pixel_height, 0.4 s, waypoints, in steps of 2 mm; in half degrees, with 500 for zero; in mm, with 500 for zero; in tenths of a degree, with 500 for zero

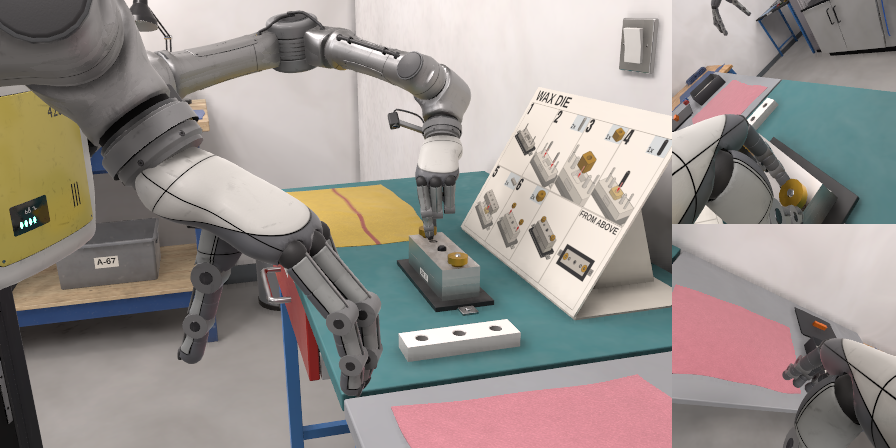R -51 226 423, 0 100 0, 96 0 -28, 104, tips 9 -10 133, 25 112 135, 7 113 135, -11 113 131. L 141 354 1067, 0 100 -2, 19 2 98, 13, tips 15 -30 134, 16 -69 135, 7 -49 68, -11 -47 60. Base. Camera 1278, -1 31 95, 100 4 0

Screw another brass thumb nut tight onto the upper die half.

R275349526 L429226462502500501511t499508500i500490500m500500503r500502504 B500500500
